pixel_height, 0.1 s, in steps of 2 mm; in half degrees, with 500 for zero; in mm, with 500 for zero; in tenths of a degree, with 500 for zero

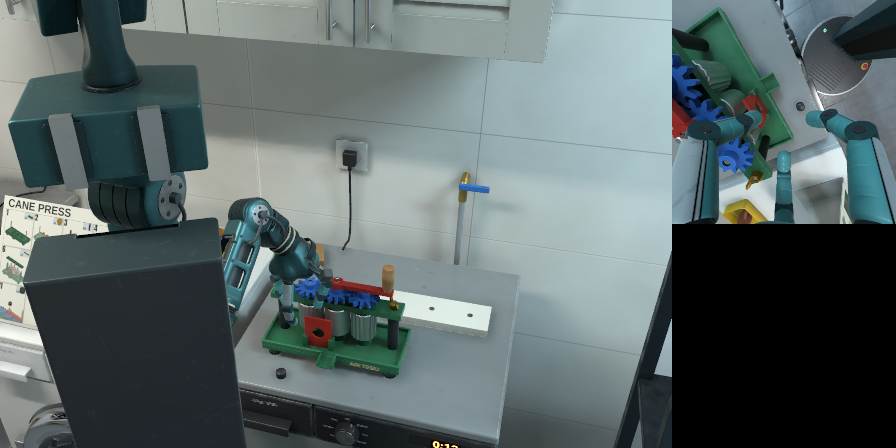R -90 901 1100, 4 100 -2, -96 3 -28, 60, tips 0 -38 153, 33 19 152, -33 19 152. Base. Camera 1929, -1 54 84, 100 2 0

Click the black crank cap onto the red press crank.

R283326492501507502501t500500500i501500500m500500500 B500500500
